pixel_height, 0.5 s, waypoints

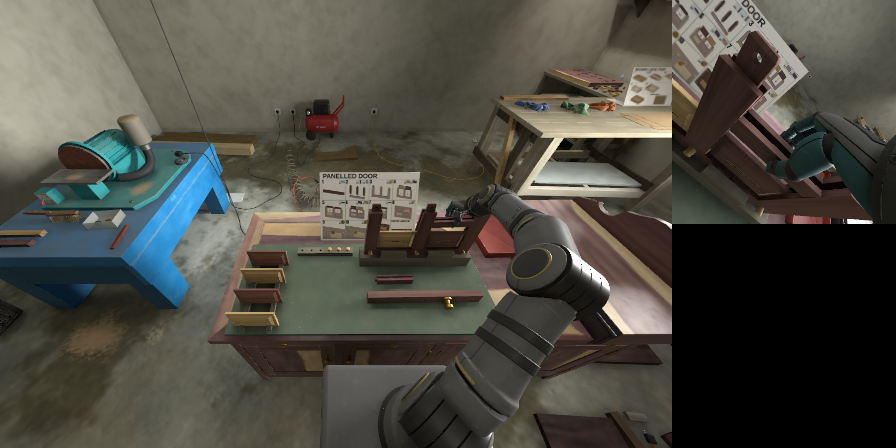R 398 567 576, 0 100 0, 0 0 100, 19, tips 13 25 105, 19 56 105, 3 56 103. Base. Head 0 45. Camera 806, 0 71 71, 100 0 0

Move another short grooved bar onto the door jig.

R465205334500500500485t501515496i500494498m501492497 B500500500
